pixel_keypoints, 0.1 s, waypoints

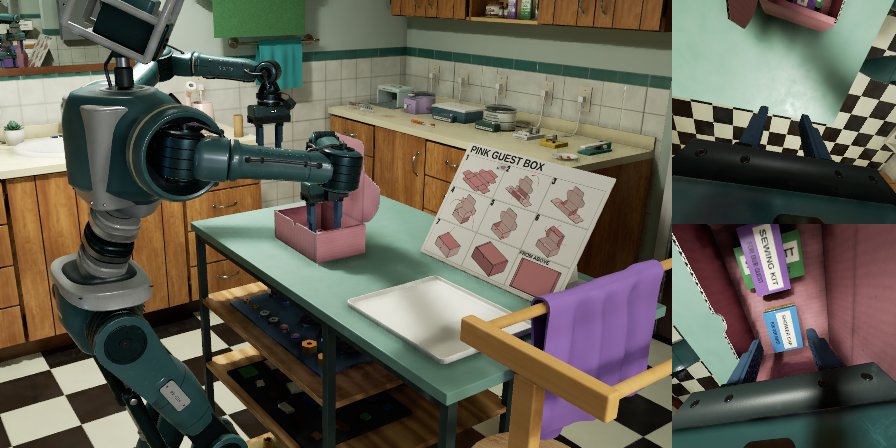R -28 5 1775, 0 95 33, 86 -17 49, 61. L -184 -209 1973, -2 95 31, -84 16 -52, 44. Base. Camera 641, 0 -95 -32

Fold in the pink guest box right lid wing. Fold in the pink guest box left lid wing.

R491391468476467468505460469 L451311480443380475463377475 B500500500
